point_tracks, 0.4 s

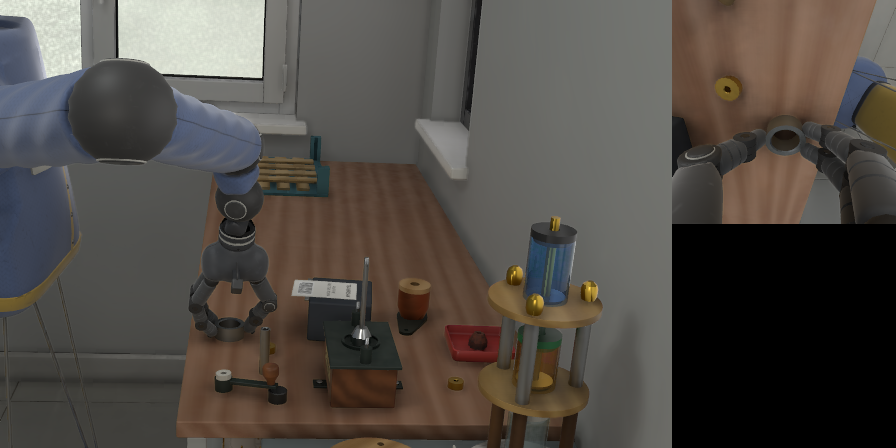R -184 171 1714, -11 81 58, -99 -6 -11, 44, tips 0 -33 177, 15 33 178, -15 33 178. Base. Camera 737, 6 -95 -31
0: (233.6, 267.1, 1.645)
1: (248.1, 321.7, 1.718)
2: (211.6, 319.8, 1.710)
3: (0.000, -0.033, 0.177)
4: (0.015, 0.033, 0.178)
5: (-0.015, 0.033, 0.178)
base: (0.000, 0.000, 0.000)

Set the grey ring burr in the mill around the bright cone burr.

0: (233.7, 265.5, 1.644)
1: (243.6, 320.0, 1.716)
2: (216.2, 318.6, 1.710)
3: (0.000, -0.008, 0.168)
4: (0.015, 0.014, 0.173)
5: (-0.015, 0.014, 0.173)
